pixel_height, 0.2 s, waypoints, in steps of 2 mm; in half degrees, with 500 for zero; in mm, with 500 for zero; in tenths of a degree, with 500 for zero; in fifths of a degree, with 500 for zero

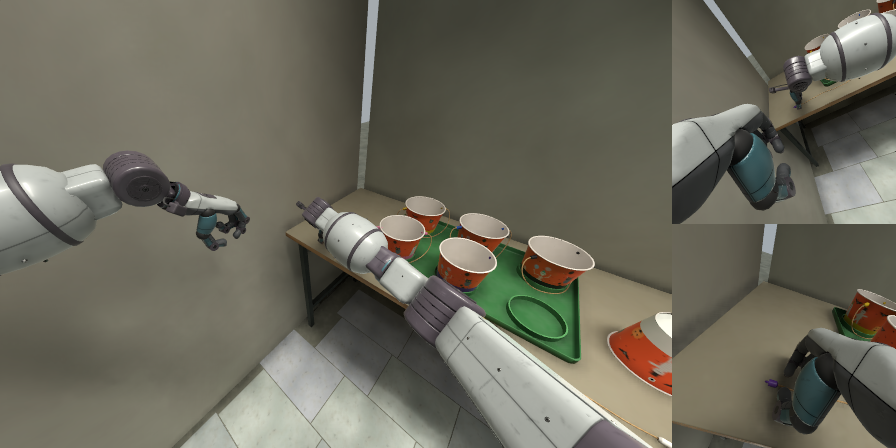R -29 602 748, -19 97 16, 73 3 69, 10, tips 25 37 133, 26 80 136, 8 54 93. L -291 391 477, 0 100 -1, -50 -1 -87, 10, tips 24 -37 133, 27 -80 135, 9 -54 93. Base. Head 0 35. Camera 1415, 0 57 82, 100 0 0

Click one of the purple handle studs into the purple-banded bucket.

R328238406500500500501t500500500i500500500m500500500 L229240512500500500501t500500500i500500500m500500501 B500500500
